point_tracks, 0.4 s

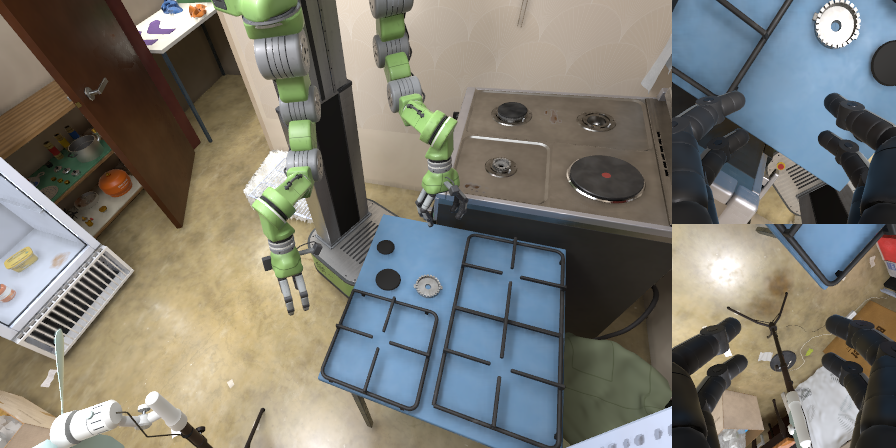R -105 184 880, 12 87 48, 32 43 -85, 69, tips 18 -43 147, 18 42 147, -18 42 147, -18 -42 147. L 299 -24 988, 20 80 56, -97 26 -2, 64, tips 19 40 147, 18 -40 146, -18 -40 146, -18 40 147. Base. Camera 1659, -16 -62 -76
0: (284.3, 257.0, 0.823)
1: (289.6, 285.9, 0.918)
2: (297.2, 307.3, 0.843)
3: (0.018, -0.043, 0.147)
4: (0.018, 0.042, 0.147)
5: (-0.018, 0.042, 0.147)
6: (-0.018, -0.042, 0.147)
10: (439.3, 177.1, 0.921)
11: (426.6, 218.2, 0.987)
12: (455.2, 210.5, 0.989)
13: (0.019, 0.040, 0.147)
14: (0.018, -0.040, 0.146)
15: (-0.018, -0.040, 0.146)
16: (-0.018, 0.040, 0.147)
base: (0.000, 0.000, 0.000)

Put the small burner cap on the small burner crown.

0: (284.3, 256.9, 0.823)
1: (289.6, 285.9, 0.919)
2: (297.3, 307.4, 0.842)
3: (0.018, -0.043, 0.146)
4: (0.018, 0.043, 0.147)
5: (-0.018, 0.043, 0.147)
6: (-0.018, -0.043, 0.147)
10: (407.8, 197.1, 0.951)
11: (394.1, 230.9, 1.033)
12: (422.7, 226.7, 1.028)
14: (0.018, -0.040, 0.147)
15: (-0.018, -0.040, 0.147)
